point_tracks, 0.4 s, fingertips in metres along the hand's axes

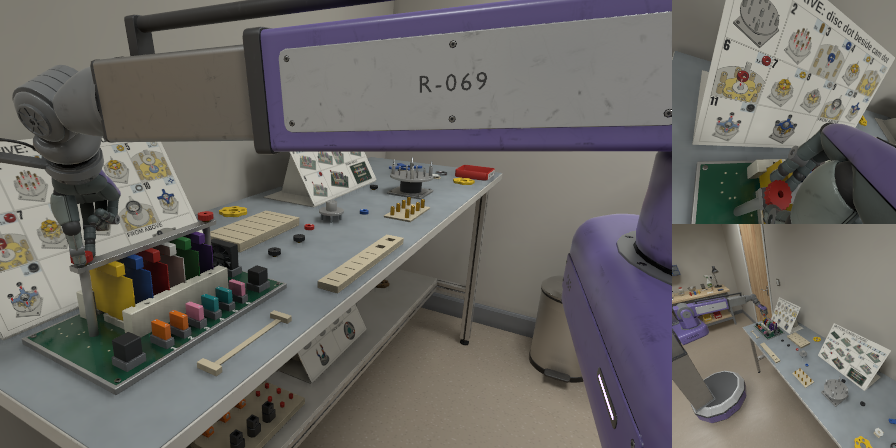R -357 41 656, 0 97 23, -35 -21 91, 20, tips 14 29 122, 25 63 123, 6 64 122, -8 28 66, -17 31 57. Base. Camera 394, 2 -95 -32
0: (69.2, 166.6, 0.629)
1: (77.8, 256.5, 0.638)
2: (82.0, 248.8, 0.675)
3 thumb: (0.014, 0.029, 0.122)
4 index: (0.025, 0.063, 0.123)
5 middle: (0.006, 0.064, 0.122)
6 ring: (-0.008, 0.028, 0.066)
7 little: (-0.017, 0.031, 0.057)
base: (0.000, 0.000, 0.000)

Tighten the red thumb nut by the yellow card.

0: (76.4, 166.1, 0.629)
1: (72.4, 253.5, 0.647)
2: (89.9, 249.6, 0.668)
3 thumb: (0.016, 0.046, 0.116)
4 index: (0.022, 0.053, 0.120)
5 middle: (0.006, 0.060, 0.120)
6 ring: (-0.008, 0.028, 0.063)
7 little: (-0.016, 0.031, 0.057)
